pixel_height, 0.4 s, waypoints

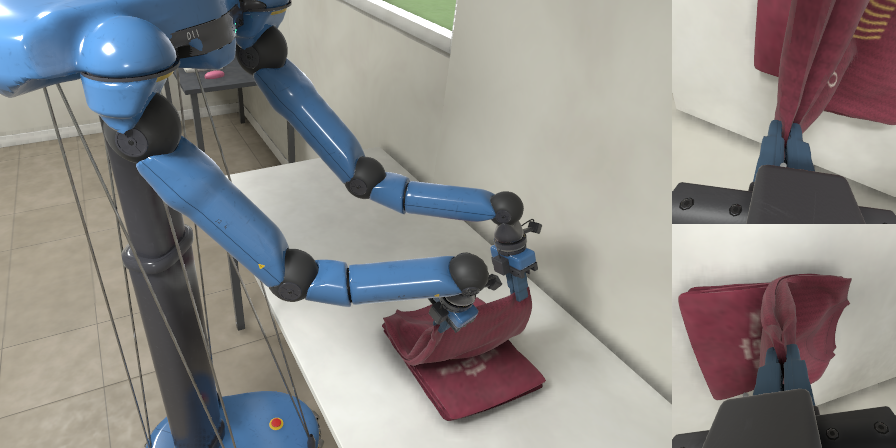R 243 830 838, -3 93 37, -56 -32 77, 7. L 439 830 940, 29 95 -15, -42 26 87, 7. Base. Camera 1050, 1 56 83, 100 -2 0

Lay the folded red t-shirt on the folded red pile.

R444330207502500502499 L520300206500501501499 B500500500
